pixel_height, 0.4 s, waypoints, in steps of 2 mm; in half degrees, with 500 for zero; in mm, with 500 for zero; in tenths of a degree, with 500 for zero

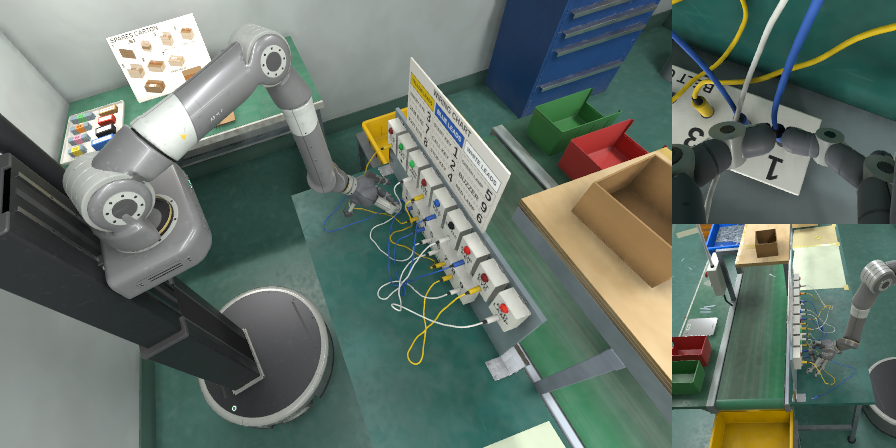R 76 943 689, 76 65 7, -34 30 89, 4, tips 0 -19 161, 30 106 171, 0 8 161, -30 94 176. Base. Camera 1781, -11 83 54, 99 13 0

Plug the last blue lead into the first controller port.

R396200420500500500496t500514491i500501500m500484490r500500500 B500500500
